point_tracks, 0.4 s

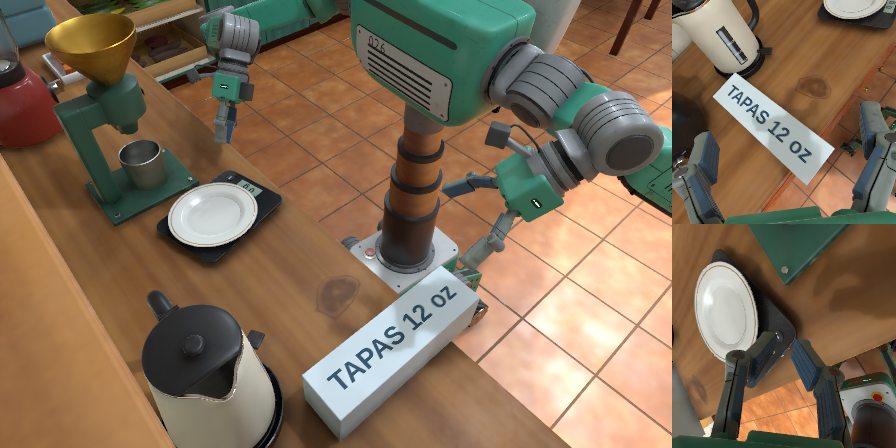R -246 -188 1039, -20 95 24, 16 -21 96, 18. L 160 3 643, -73 49 48, 0 -70 71, 116. Camera 731, -1 -67 -74
0: (230.4, 81.2, 1.010)
1: (219.2, 137.6, 1.020)
2: (225.9, 136.9, 1.057)
10: (535.4, 178.1, 0.585)
11: (444.8, 192.3, 0.692)
12: (462.7, 263.6, 0.595)

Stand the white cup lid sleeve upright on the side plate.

0: (212.1, 56.0, 1.024)
1: (195.9, 111.6, 1.000)
2: (206.0, 110.7, 1.101)
10: (516.1, 190.7, 0.598)
11: (431.8, 217.6, 0.701)
12: (472.1, 290.3, 0.609)
